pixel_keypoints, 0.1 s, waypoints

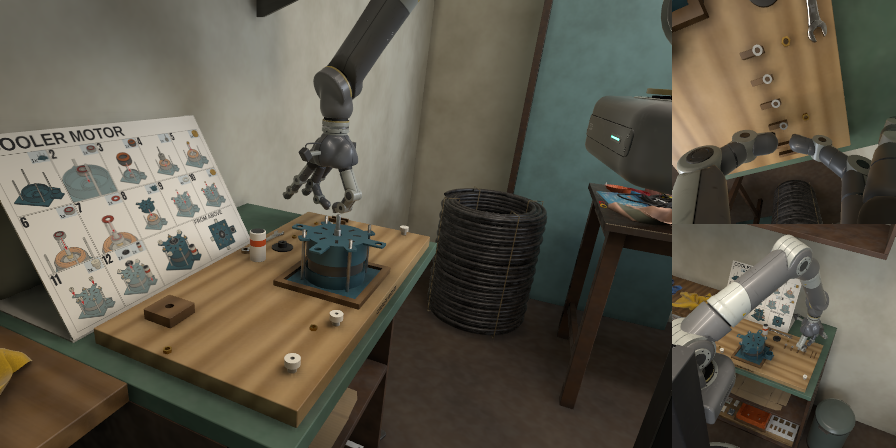R -11 -35 1018, -6 94 33, -71 -27 65, 13, tips 0 -19 158, 30 123 158, 0 16 160, -30 123 159. Camera 379, 6 -94 -34

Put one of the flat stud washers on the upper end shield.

R497410504500489503488482507t500500500i500502498m500500500r500502498
